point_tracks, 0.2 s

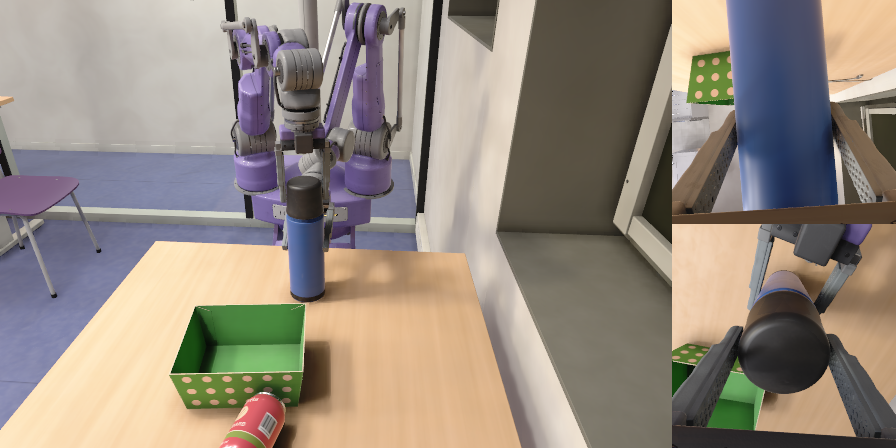R -62 -59 961, 1 88 47, 99 -8 14, 72. L -63 43 1009, -8 79 -60, 100 4 -8, 73. Camera 634, 0 -88 -47
0: (301.1, 134.3, 0.904)
1: (280.0, 194.9, 0.955)
2: (326.4, 191.6, 0.967)
10: (311.0, 199.3, 1.081)
11: (327.0, 244.5, 1.005)
12: (282.6, 242.6, 1.012)

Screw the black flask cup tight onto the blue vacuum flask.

0: (301.6, 135.6, 0.904)
1: (284.2, 191.8, 0.972)
2: (323.1, 197.1, 0.950)
10: (308.2, 199.8, 1.081)
11: (325.3, 244.4, 1.008)
12: (285.3, 244.1, 1.009)
